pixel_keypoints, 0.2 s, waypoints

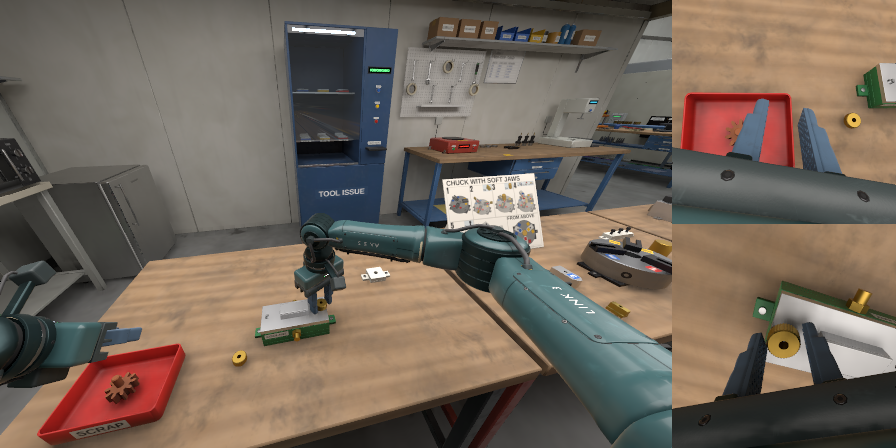R -37 198 561, -1 88 47, -74 31 -60, 36. L -363 186 378, 0 35 93, 100 0 0, 30. Base. Camera 507, 0 -89 -46

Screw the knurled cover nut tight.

R483560500486612485481620516 L195679501 B500500500
